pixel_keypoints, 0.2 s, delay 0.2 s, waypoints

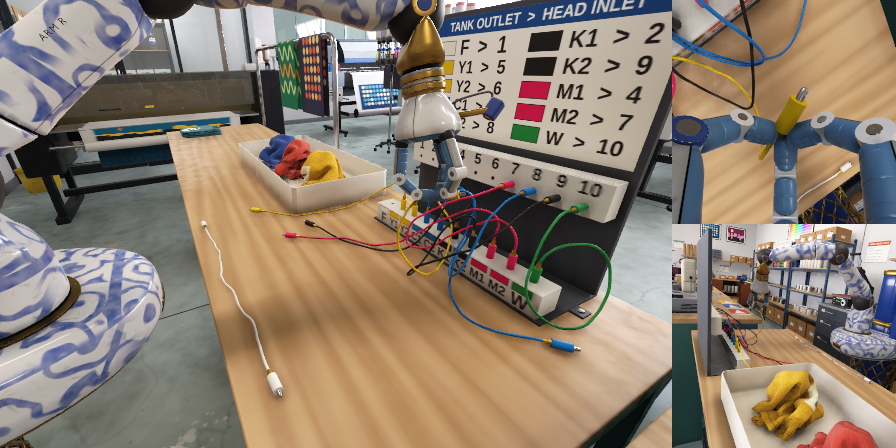R 147 -34 485, 17 96 21, -61 27 -74, 3, tips 0 -14 133, 9 6 131, -3 3 132. Base. Camera 1190, -3 -90 -44

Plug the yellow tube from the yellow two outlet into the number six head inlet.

R581343623602441636604446641t500506496i495496496m506495494 B500500500
